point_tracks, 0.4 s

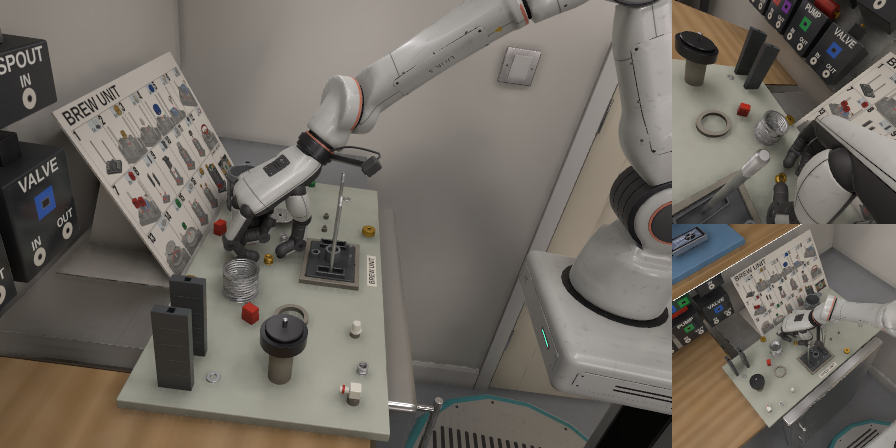R -118 60 800, -12 85 51, -89 14 -44, 13, tips 25 42 155, 24 92 157, 9 62 105, -14 57 94, -30 55 85. Base. Camera 1342, 12 -85 -51
0: (269.3, 195.9, 0.740)
1: (275.0, 256.2, 0.808)
2: (256.5, 259.5, 0.793)
3: (0.025, 0.042, 0.155)
4: (0.024, 0.092, 0.157)
5: (0.009, 0.062, 0.105)
6: (-0.014, 0.057, 0.094)
7: (-0.030, 0.055, 0.085)
base: (0.000, 0.000, 0.000)

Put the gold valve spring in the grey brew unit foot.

0: (269.2, 195.7, 0.740)
1: (272.2, 256.6, 0.806)
2: (259.2, 258.9, 0.795)
3: (0.025, 0.047, 0.155)
4: (0.026, 0.082, 0.157)
6: (-0.014, 0.057, 0.093)
